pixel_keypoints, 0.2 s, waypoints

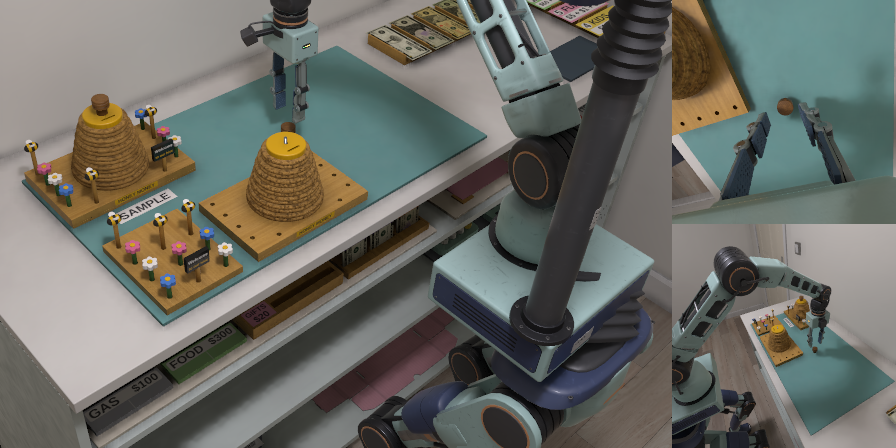R -92 -233 1643, -5 74 67, -65 -53 55, 49. Base. Camera 1021, 5 -74 -67

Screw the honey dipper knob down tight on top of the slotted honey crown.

R453248508464338509442315508 B500500500
